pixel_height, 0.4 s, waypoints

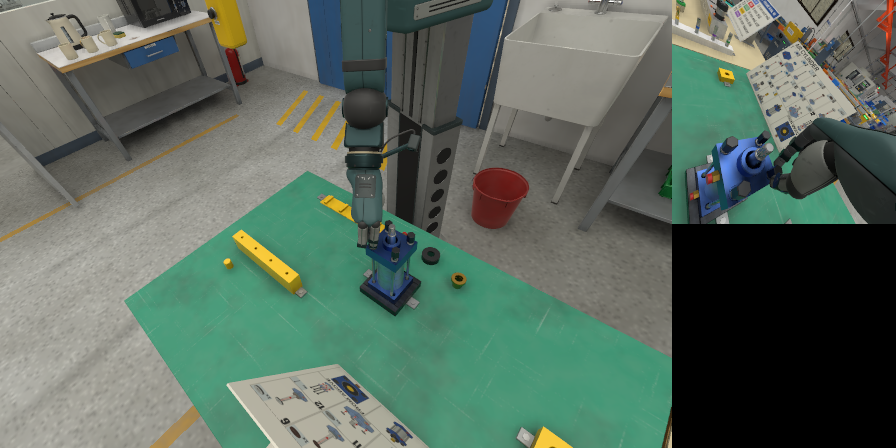R 18 463 393, 0 100 0, -16 0 -99, 2, tips 12 33 124, 19 57 126, 7 45 75. Base. Camera 645, -8 72 69, 99 11 0

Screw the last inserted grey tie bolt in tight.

R371238183500500500506t504495500i496506500m500500499 B500500500
